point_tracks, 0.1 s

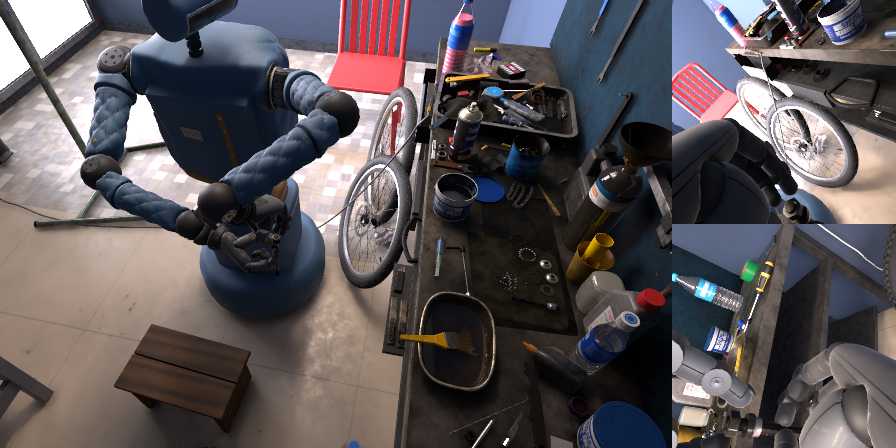R -134 59 984, 97 -20 13, 22 95 -23, 0, tips 17 36 108, 24 52 109, 6 45 63, -14 43 56. L -139 25 941, 0 64 77, -51 66 -55, 24, tips 16 -26 124, 25 -67 124, 6 -67 124, -13 -40 67. Camera 876, 0 -65 -76
0: (227.0, 258.8, 0.969)
1: (277.3, 244.1, 0.986)
2: (278.9, 252.2, 0.982)
3: (0.017, 0.036, 0.108)
4: (0.024, 0.052, 0.109)
5: (0.006, 0.045, 0.063)
6: (-0.014, 0.043, 0.056)
10: (266.4, 197.5, 0.849)
11: (267.4, 240.9, 0.929)
12: (279.0, 227.7, 0.953)
13: (0.016, -0.026, 0.124)
14: (0.025, -0.067, 0.124)
15: (0.006, -0.067, 0.124)
16: (-0.013, -0.040, 0.067)

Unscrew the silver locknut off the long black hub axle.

0: (227.0, 258.7, 0.969)
1: (277.3, 244.0, 0.986)
2: (279.0, 252.2, 0.982)
3: (0.023, 0.051, 0.102)
4: (0.023, 0.033, 0.090)
6: (-0.013, 0.043, 0.056)
10: (266.4, 197.5, 0.849)
11: (267.8, 240.5, 0.930)
12: (278.7, 228.1, 0.953)
13: (0.016, -0.029, 0.124)
14: (0.025, -0.065, 0.124)
15: (0.006, -0.065, 0.124)
16: (-0.013, -0.041, 0.066)
